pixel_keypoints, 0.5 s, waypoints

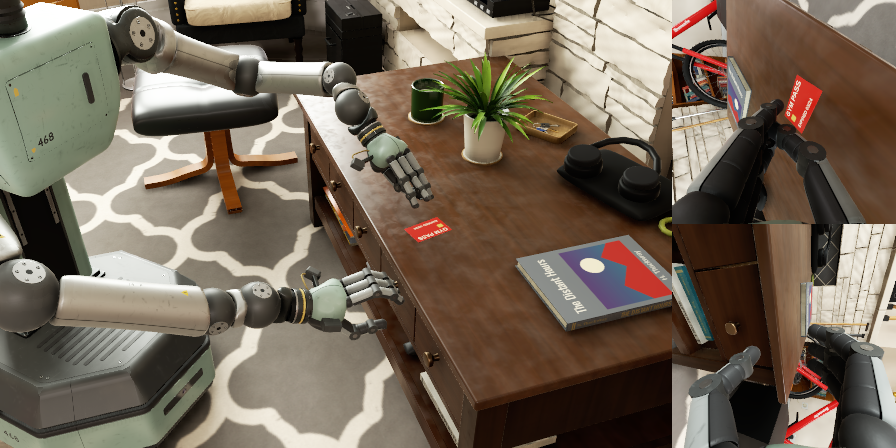R 86 149 1226, 93 7 37, 26 -83 -49, 55, tips 0 -37 145, 23 36 147, 0 36 147, -23 36 147. L 167 -59 1456, 56 82 -13, -39 40 83, 0, tips 0 -13 142, 23 -9 155, 0 -26 158, -23 -9 155. Camera 1055, -3 -81 -59

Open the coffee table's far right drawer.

R486653525541679525553629523i500500500m500500500r500500500 L545388500575460500580453500t500482484i500500500m500508499r500500500
